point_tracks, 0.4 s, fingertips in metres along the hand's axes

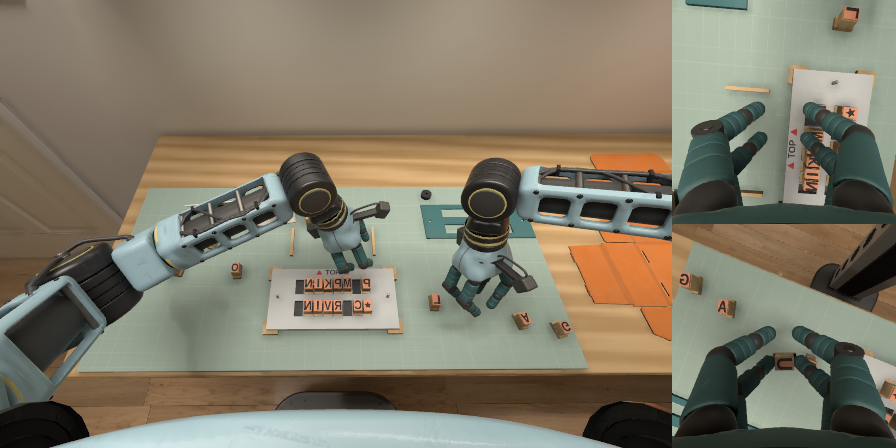R 244 129 549, 17 79 59, -92 34 -19, 15, tips 19 -16 131, 19 16 131, -19 18 132, -19 -17 132. L 41 52 609, 36 48 80, 7 84 -54, 38, tips 19 27 131, 19 -27 131, -19 -27 131, -19 27 131. Base. Head 0 57. Camera 1428, 0 -54 -84
0: (482.4, 245.7, 0.478)
1: (483.7, 293.5, 0.552)
2: (466.7, 301.3, 0.545)
3 thumb: (0.019, -0.016, 0.131)
4 index: (0.019, 0.016, 0.131)
5 middle: (-0.019, 0.018, 0.132)
6 ring: (-0.019, -0.017, 0.132)
10: (333.4, 219.6, 0.513)
11: (357.9, 263.5, 0.594)
12: (354.6, 237.1, 0.625)
13 thumb: (0.019, 0.027, 0.131)
14 index: (0.019, -0.027, 0.131)
15 middle: (-0.019, -0.027, 0.131)
16 ring: (-0.019, 0.027, 0.131)
base: (0.000, 0.000, 0.000)
head: (0.000, 1.001)

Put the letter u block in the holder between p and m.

0: (430.5, 236.3, 0.485)
1: (418.6, 291.6, 0.554)
2: (399.8, 281.9, 0.566)
5 middle: (-0.019, 0.014, 0.130)
6 ring: (-0.019, -0.013, 0.130)
10: (314.7, 191.2, 0.542)
11: (337.0, 236.2, 0.627)
12: (332.5, 212.5, 0.657)
15 middle: (-0.019, -0.026, 0.130)
16 ring: (-0.019, 0.026, 0.131)
